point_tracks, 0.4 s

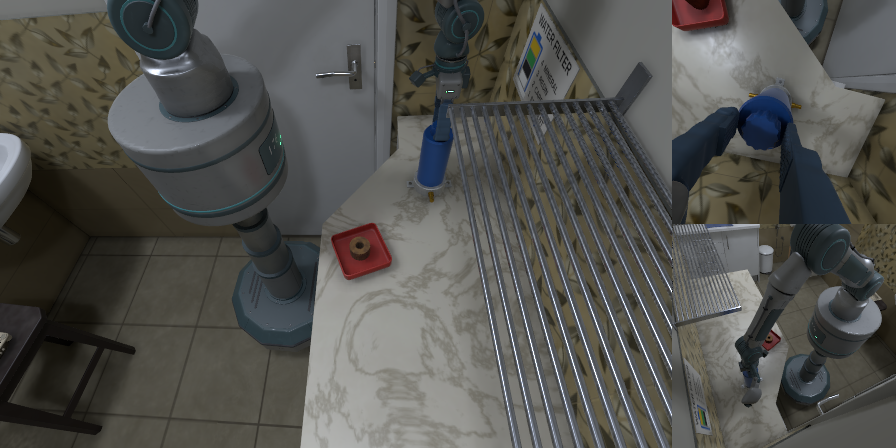R 261 -260 849, 11 56 82, 11 -83 55, 55. Camera 798, -10 -56 -83
0: (446.6, 75.7, 0.750)
1: (439.6, 129.7, 0.829)
2: (438.0, 109.9, 0.870)

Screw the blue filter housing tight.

0: (438.5, 78.6, 0.747)
1: (443.9, 128.5, 0.829)
2: (419.0, 116.0, 0.863)
